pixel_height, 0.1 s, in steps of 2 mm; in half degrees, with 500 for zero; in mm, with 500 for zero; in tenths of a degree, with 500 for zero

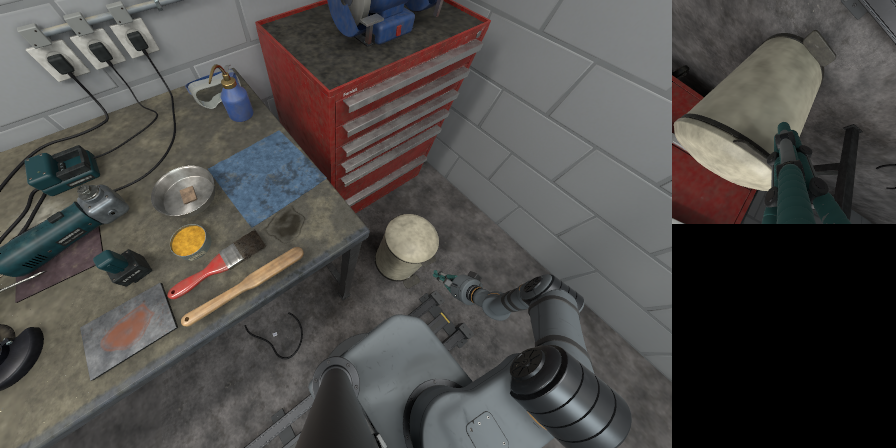R 450 1058 285, -28 78 57, 32 63 -71, 2. Base. Camera 1394, 0 89 45, 100 0 0

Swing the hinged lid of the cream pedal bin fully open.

R431270158501502500499
